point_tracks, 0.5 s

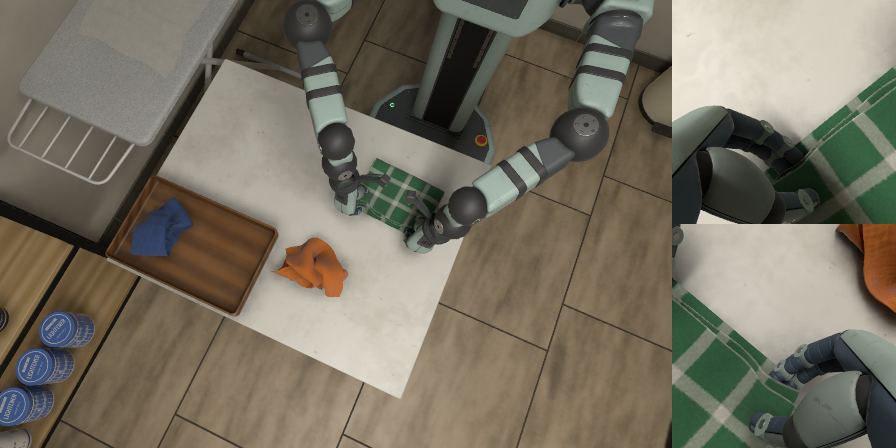R 65 -62 1091, 48 -17 86, -37 85 37, 20, tips 12 23 104, 20 55 105, 5 56 105, -8 34 55. L 184 5 1073, 5 -38 92, 38 -85 -37, 20, tips 13 -23 104, 20 -56 106, 5 -55 105, -8 -34 56. Base. Camera 1065, -1 -27 -96
0: (338.5, 203.6, 0.987)
1: (365.6, 189.6, 1.084)
2: (359.0, 204.4, 1.098)
3: (0.012, 0.023, 0.104)
4: (0.020, 0.055, 0.105)
5: (0.005, 0.056, 0.105)
6: (-0.008, 0.034, 0.055)
10: (420.0, 247.2, 0.963)
11: (417.8, 217.8, 1.066)
12: (410.2, 232.4, 1.081)
13: (0.013, -0.023, 0.104)
14: (0.020, -0.056, 0.106)
15: (0.005, -0.055, 0.105)
16: (-0.008, -0.034, 0.056)
base: (0.000, 0.000, 0.000)

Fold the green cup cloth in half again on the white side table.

0: (335.7, 207.2, 0.971)
1: (364.4, 190.4, 1.066)
2: (355.5, 210.3, 1.085)
3: (0.012, 0.016, 0.104)
4: (0.020, 0.062, 0.105)
5: (0.005, 0.062, 0.105)
10: (418.5, 251.7, 0.946)
11: (417.4, 219.1, 1.047)
12: (407.2, 238.7, 1.067)
13: (0.013, -0.016, 0.104)
14: (0.020, -0.062, 0.106)
15: (0.005, -0.062, 0.105)
16: (-0.008, -0.033, 0.055)
